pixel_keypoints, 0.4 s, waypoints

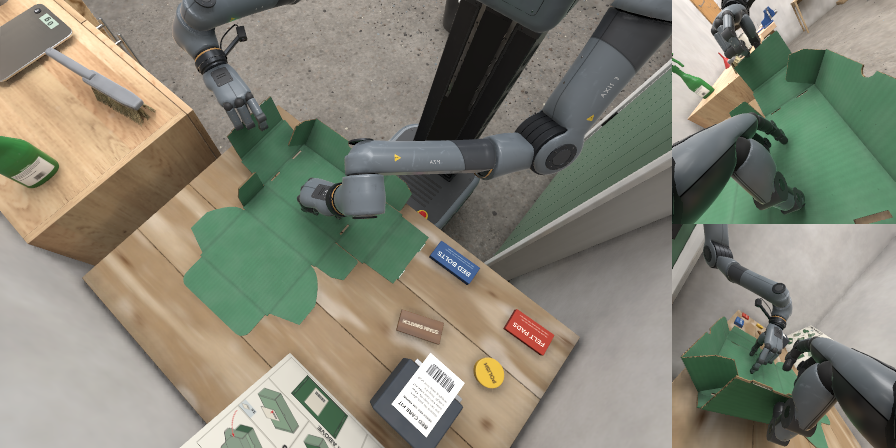R -178 -214 758, 26 66 70, 45 56 -70, 28, tips 17 15 108, 27 77 109, 6 44 75, -13 40 67. L -31 -42 797, 2 34 94, 87 46 -18, 46, tips 17 -5 124, 28 -91 125, 6 -44 71, -13 -41 64. Base. Camera 754, -2 -34 -94

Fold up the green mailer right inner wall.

R411293444436365450446373456t501501500i500500500m500500500r500500500 L484443521498485518477468518t500501500i500502500m500500501r500500502
